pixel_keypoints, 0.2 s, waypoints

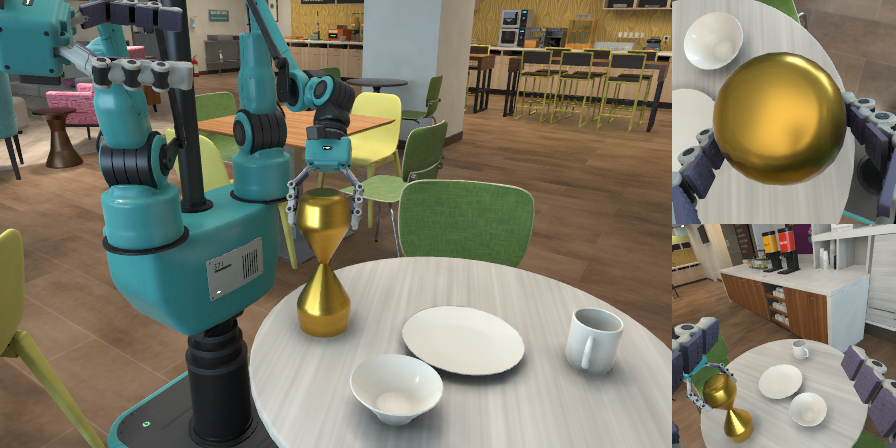R -152 -181 515, 93 -2 36, 28 68 -68, 116. L -23 -2 929, -7 97 -24, -99 -5 11, 100. Camera 1311, 1 -93 -37

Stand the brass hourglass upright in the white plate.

R217213499345194499356281499 L492390494456479492517484492
